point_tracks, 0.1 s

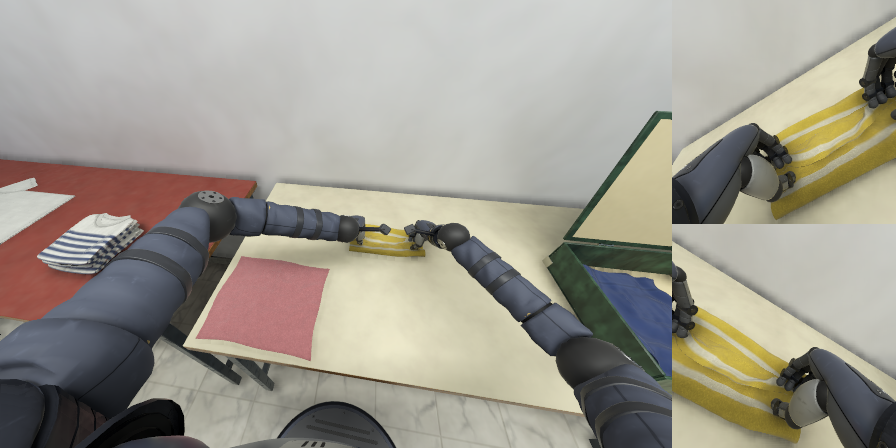R 267 66 778, -14 60 79, 14 -78 61, 19, tips 16 30 124, 21 64 125, 4 64 125, -12 64 121, -27 66 110. L 88 53 791, 18 63 76, -14 78 -61, 11, tips 15 -35 124, 21 -61 125, 4 -61 124, -13 -59 122, -28 -60 109. Base. Head 10 45. Camera 615, 0 -71 -71
0: (428.0, 221.0, 0.683)
1: (412.3, 246.6, 0.766)
2: (411.5, 237.3, 0.790)
3: (0.016, 0.030, 0.124)
4: (0.021, 0.064, 0.125)
5: (0.004, 0.064, 0.125)
6: (-0.012, 0.064, 0.121)
7: (-0.027, 0.066, 0.110)
10: (356.3, 215.9, 0.700)
11: (359.5, 241.7, 0.781)
12: (360.2, 234.4, 0.800)
13: (0.015, -0.035, 0.124)
14: (0.021, -0.061, 0.125)
15: (0.004, -0.061, 0.124)
16: (-0.013, -0.059, 0.122)
17: (-0.028, -0.060, 0.109)
base: (0.000, 0.000, 0.000)
head: (0.173, 0.786)

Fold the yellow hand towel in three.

0: (427.7, 220.8, 0.686)
1: (412.2, 247.8, 0.765)
2: (411.3, 236.3, 0.795)
3: (0.016, 0.023, 0.124)
4: (0.021, 0.068, 0.125)
5: (0.004, 0.068, 0.125)
6: (-0.012, 0.068, 0.121)
7: (-0.027, 0.070, 0.110)
10: (356.5, 215.5, 0.702)
11: (359.3, 243.1, 0.779)
12: (360.2, 232.7, 0.807)
13: (0.015, -0.026, 0.125)
14: (0.021, -0.068, 0.125)
15: (0.004, -0.068, 0.125)
16: (-0.013, -0.068, 0.122)
17: (-0.028, -0.068, 0.109)
